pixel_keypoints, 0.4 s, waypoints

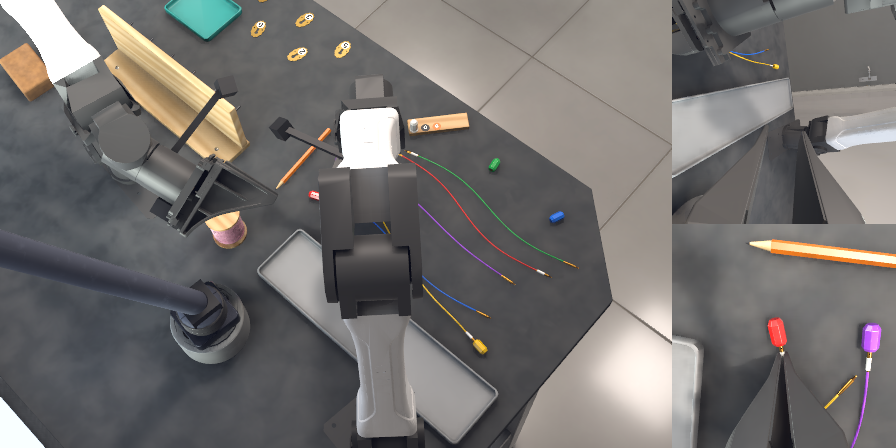R -7 -37 1213, -7 40 92, 34 -85 40, 2. L -85 -37 1047, 85 52 10, 4 13 -99, 26. Camera 1073, -9 -45 -89

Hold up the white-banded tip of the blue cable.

R499395480491462483495447482 L348378501430457501432452501
